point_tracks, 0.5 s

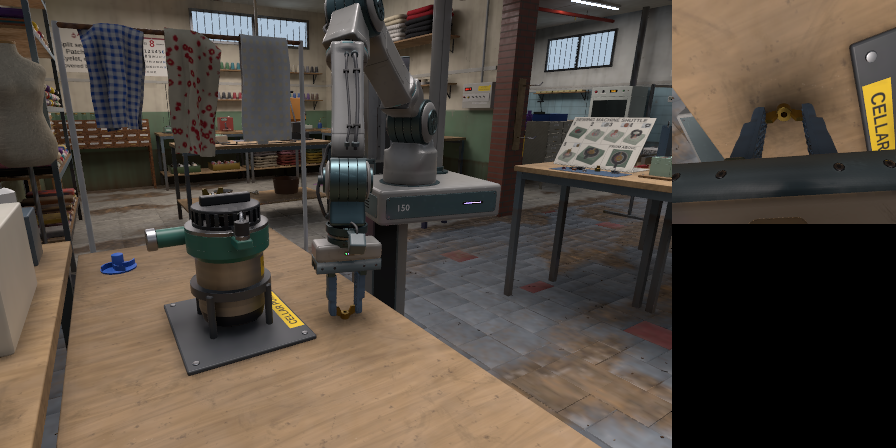R 16 144 730, -1 96 27, -97 5 -23, 35. Base. Camera 355, -1 -96 -27
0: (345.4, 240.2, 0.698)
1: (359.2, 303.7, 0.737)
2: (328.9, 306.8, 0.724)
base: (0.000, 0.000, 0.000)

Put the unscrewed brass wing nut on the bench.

0: (345.4, 242.5, 0.699)
1: (362.6, 305.5, 0.739)
2: (325.3, 309.4, 0.724)
